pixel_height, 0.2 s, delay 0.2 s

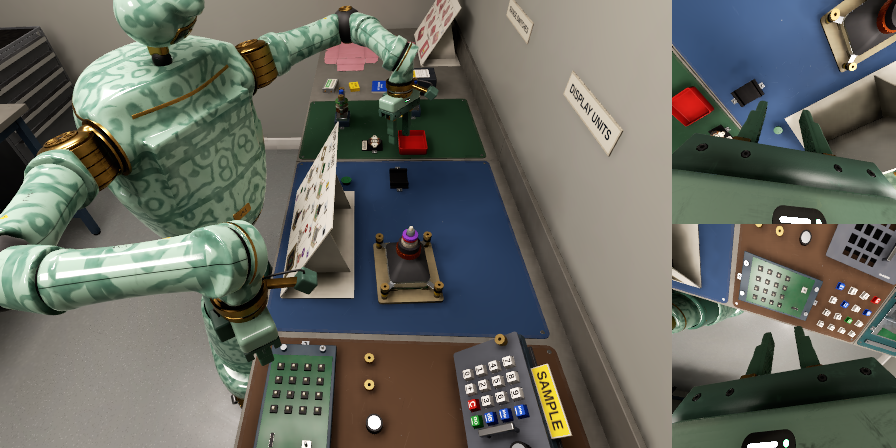R -140 536 274, 0 100 0, 47 0 -88, 30. L 142 591 908, 5 100 -5, -71 0 -70, 46. Base. Camera 848, -4 71 70, 100 5 0

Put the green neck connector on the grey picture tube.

R260345312 L406137200495521496500 B500500500
